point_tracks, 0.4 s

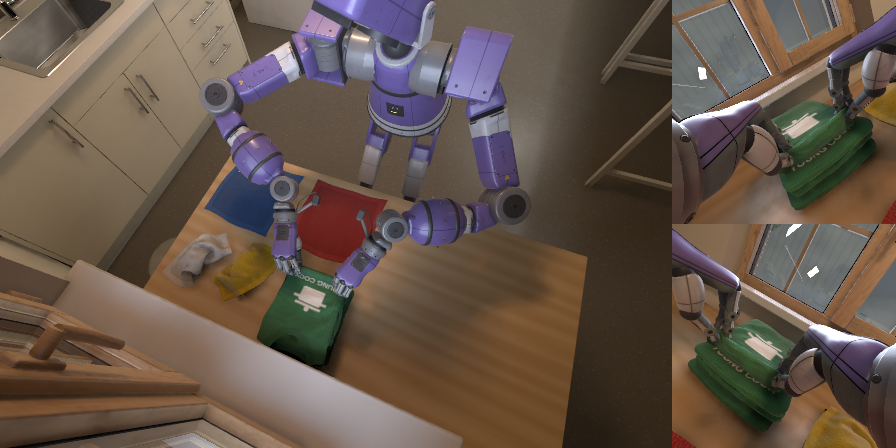R -108 124 954, 16 77 62, -18 64 -75, 0, tips 20 36 124, 22 53 127, 4 49 127, -12 47 122. L 8 165 923, -29 61 74, 59 -50 64, 1, tips 14 -35 124, 22 -50 126, 3 -51 127, -13 -48 122. Base. Camera 1816, -8 -44 -90
0: (284.9, 235.5, 0.880)
1: (296.9, 265.3, 0.962)
2: (294.9, 270.7, 0.947)
3: (0.020, 0.036, 0.124)
4: (0.022, 0.053, 0.127)
5: (0.004, 0.049, 0.127)
6: (-0.012, 0.047, 0.122)
10: (352.5, 260.9, 0.835)
11: (340.1, 282.2, 0.930)
12: (335.6, 287.0, 0.917)
13: (0.014, -0.035, 0.124)
14: (0.022, -0.050, 0.126)
15: (0.003, -0.051, 0.127)
16: (-0.013, -0.048, 0.122)
base: (0.000, 0.000, 0.000)

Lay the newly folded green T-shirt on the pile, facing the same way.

0: (286.3, 237.6, 0.886)
1: (298.9, 263.4, 0.976)
2: (297.1, 269.1, 0.962)
3: (0.021, 0.081, 0.098)
4: (0.017, 0.021, 0.110)
5: (0.006, 0.033, 0.117)
10: (351.9, 262.3, 0.843)
11: (341.9, 280.4, 0.944)
12: (337.6, 285.3, 0.933)
13: (0.022, -0.078, 0.099)
14: (0.017, -0.021, 0.109)
15: (0.006, -0.033, 0.117)
16: (-0.013, -0.047, 0.122)
